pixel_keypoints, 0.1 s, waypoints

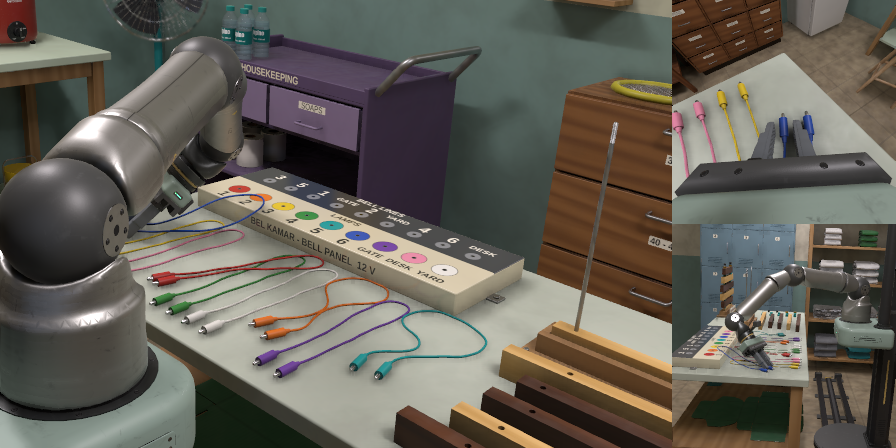R -363 4 1432, -73 68 0, -33 -36 87, 25. Camera 573, 6 -93 -37

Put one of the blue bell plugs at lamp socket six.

R343434501295510501293496501
